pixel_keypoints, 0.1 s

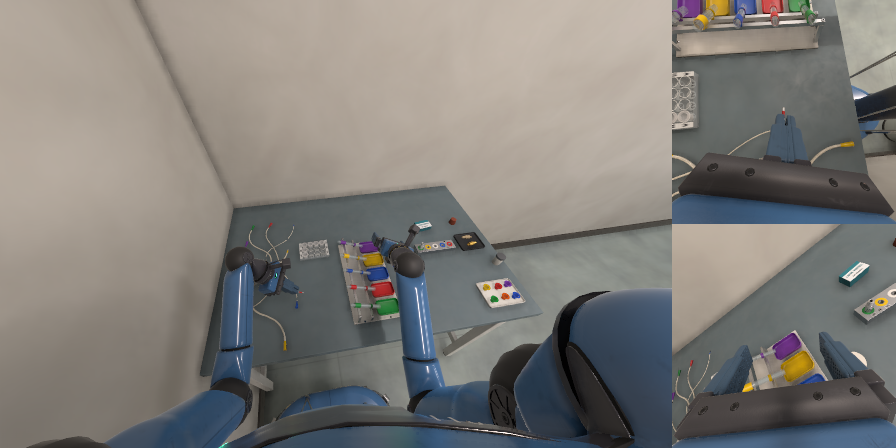R 189 62 815, -3 -22 97, 95 31 10, 94. L -144 223 760, 55 55 63, -9 79 -61, 2. Base. Camera 1650, 0 -67 -74

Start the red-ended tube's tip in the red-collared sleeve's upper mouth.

R560541501 L446570492469596495470592488 B500500500
